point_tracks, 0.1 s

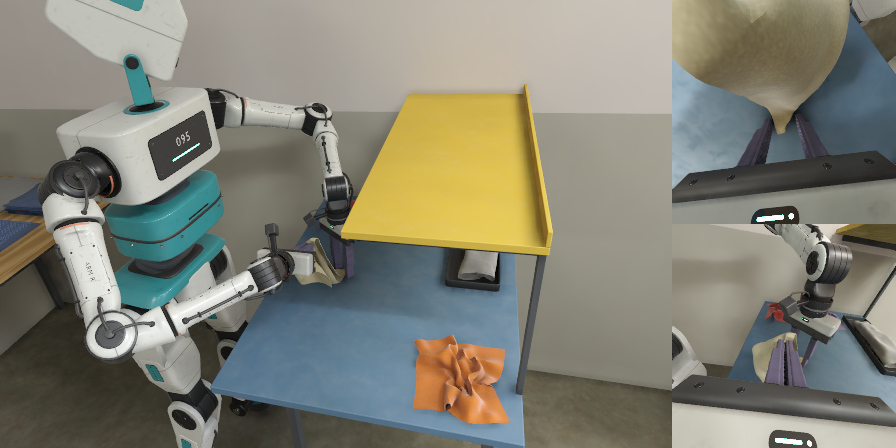R -74 63 1236, 29 -17 94, 96 7 -28, 3. L 22 128 1375, 9 85 52, -59 -38 71, 44. Base. Camera 841, -9 -85 -52
0: (288.7, 258.2, 1.123)
1: (302.3, 246.9, 1.239)
2: (310.6, 247.6, 1.233)
10: (339.1, 232.6, 1.313)
11: (335.9, 262.8, 1.398)
12: (349.4, 272.8, 1.352)
base: (0.000, 0.000, 0.000)

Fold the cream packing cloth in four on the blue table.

0: (288.7, 258.1, 1.123)
1: (302.7, 246.8, 1.239)
2: (310.0, 247.5, 1.233)
10: (339.3, 234.7, 1.316)
11: (336.1, 264.8, 1.402)
12: (349.6, 274.7, 1.356)
